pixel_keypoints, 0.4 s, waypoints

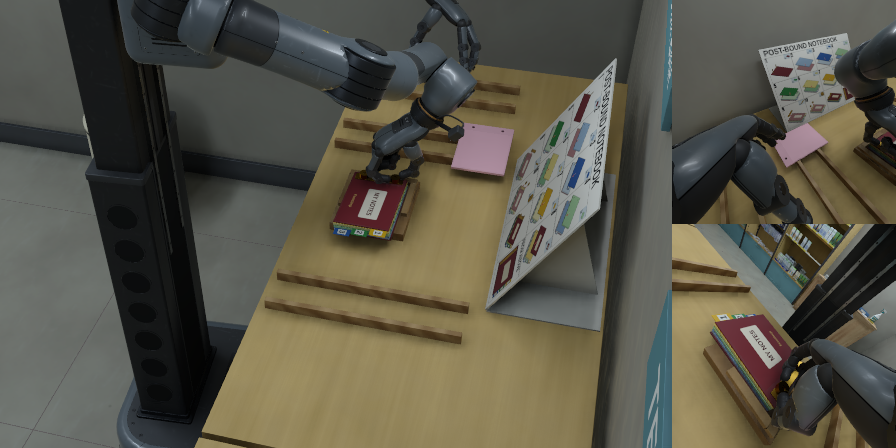R 111 -85 1942, 3 74 67, -100 7 -3, 6, tips 17 31 108, 25 63 109, 6 44 75, -13 40 67. L 207 -332 2042, -23 93 29, -90 -32 29, 96, tips 17 12 122, 29 -105 124, 6 -107 125, -18 -107 121. Base. Camera 1288, -2 -74 -67

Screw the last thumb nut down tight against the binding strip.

R557356500562431500551432500t501507497i499490496m500500497r500501497 L618162500575239500629262500t500501500i500500500m500499500r500501500 B500500500
